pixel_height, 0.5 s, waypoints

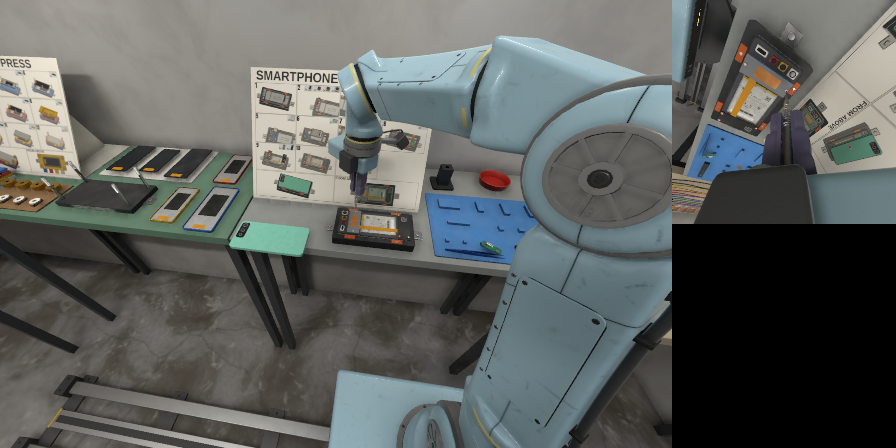R 48 328 424, 0 100 0, -64 0 77, 7. Base. Head 8 46. Camera 427, 0 72 70, 100 0 0

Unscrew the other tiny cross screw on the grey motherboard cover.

R358185104501490500493 B500500500
